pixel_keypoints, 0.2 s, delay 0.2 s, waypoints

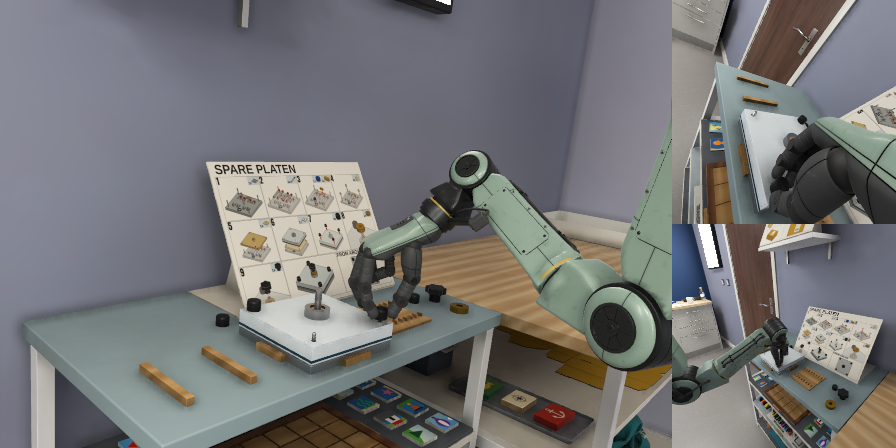R 76 137 941, -13 98 18, -99 -12 -4, 14, tips 19 39 148, 31 72 150, 8 72 150, -14 52 67. Base. Camera 377, 9 -98 -19

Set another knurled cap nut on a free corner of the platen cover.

R555520500551626500539625501t502517495i498491497m499493496r500500500 B501500500
